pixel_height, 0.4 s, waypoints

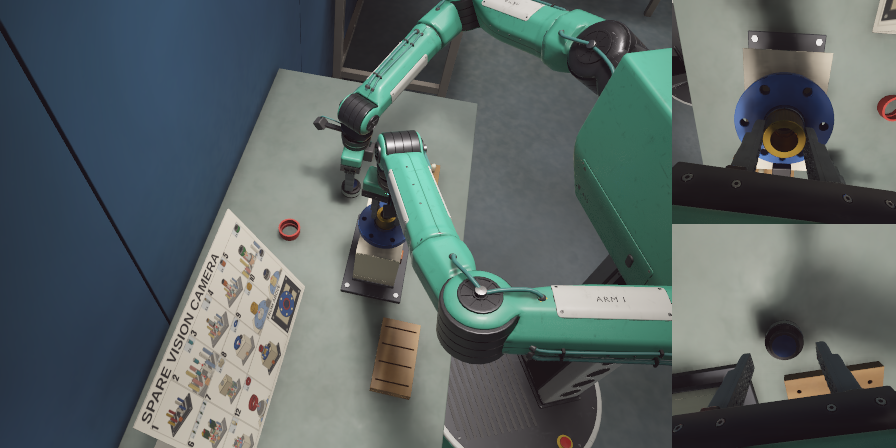R 77 1041 841, -1 100 -1, 22 1 98, 68. L 141 937 646, 0 100 0, -94 0 34, 41. Base. Camera 1115, 3 83 55, 100 -3 0

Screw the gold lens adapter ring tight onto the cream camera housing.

R351174075 L385215179500582500461 B500500500
